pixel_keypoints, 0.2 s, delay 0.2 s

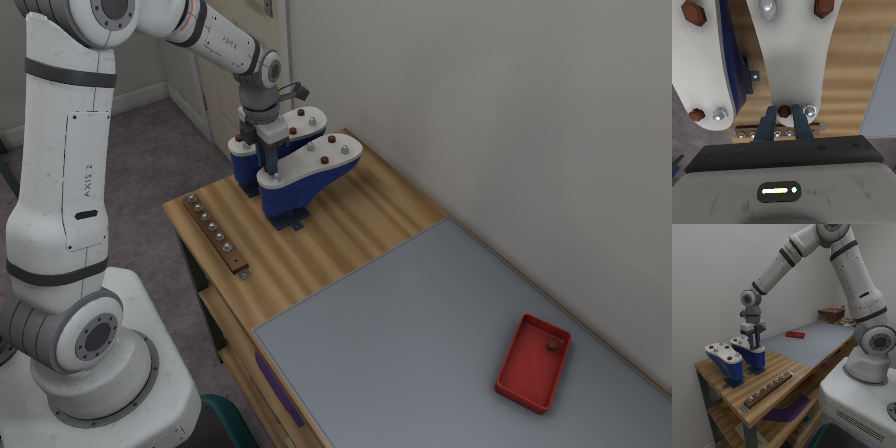R -143 -125 1013, -1 68 73, 62 58 -53, 24. Base. Camera 810, 2 -69 -73

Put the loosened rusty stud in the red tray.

R426338500434401503429420497 B500500500
